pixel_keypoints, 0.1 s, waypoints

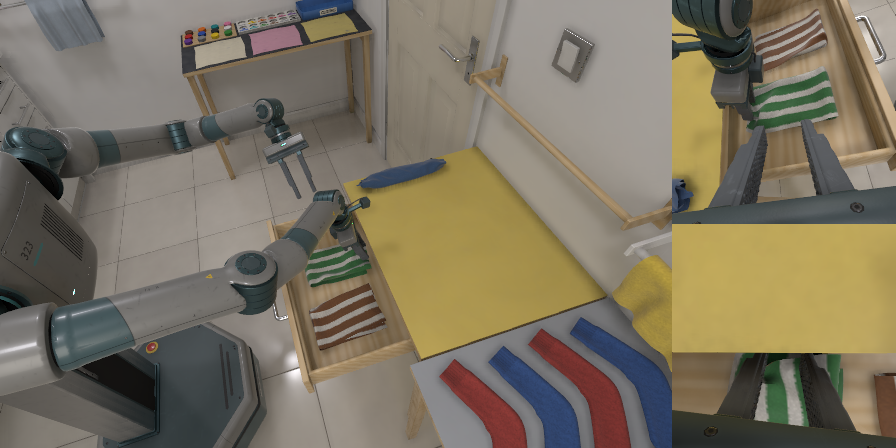R 85 83 1174, 40 53 75, 15 77 -62, 36. L -92 -98 1127, 40 90 16, -91 40 6, 39. Base. Camera 1641, -9 -63 -77

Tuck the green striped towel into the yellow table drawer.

R512512504524529504527550504 L452396499460456500478444500 B500500500
